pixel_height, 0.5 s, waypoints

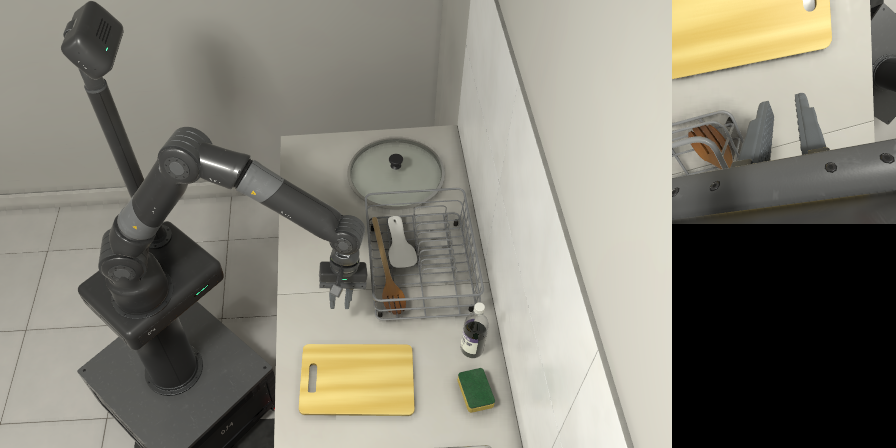R -74 1493 954, -13 97 -19, -99 -14 -4, 25. Camera 1630, -4 78 63, 100 6 0

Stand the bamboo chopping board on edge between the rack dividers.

R301364082481507484500
